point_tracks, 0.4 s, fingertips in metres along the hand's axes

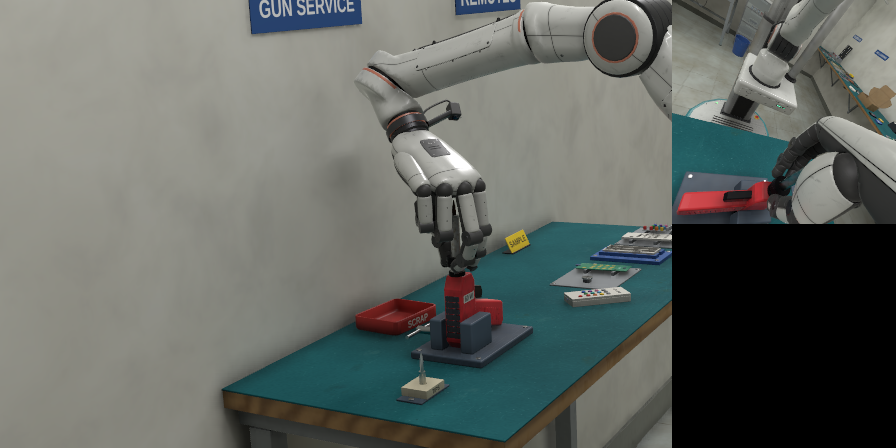R 180 49 1593, 7 98 20, 48 14 -87, 22, tips 21 45 177, 34 88 178, 9 87 178, -14 57 94, -30 56 84. Base. Camera 1305, -7 -98 -20
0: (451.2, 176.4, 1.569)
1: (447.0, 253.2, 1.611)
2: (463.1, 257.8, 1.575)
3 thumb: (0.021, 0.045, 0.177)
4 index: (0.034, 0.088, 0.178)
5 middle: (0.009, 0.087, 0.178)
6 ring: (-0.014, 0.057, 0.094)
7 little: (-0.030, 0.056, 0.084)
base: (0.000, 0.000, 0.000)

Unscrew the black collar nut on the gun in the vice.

0: (450.9, 176.1, 1.569)
1: (448.0, 254.6, 1.600)
2: (461.5, 255.9, 1.585)
3 thumb: (0.024, 0.075, 0.166)
4 index: (0.032, 0.073, 0.173)
5 middle: (0.008, 0.072, 0.172)
6 ring: (-0.014, 0.057, 0.086)
7 little: (-0.029, 0.057, 0.078)
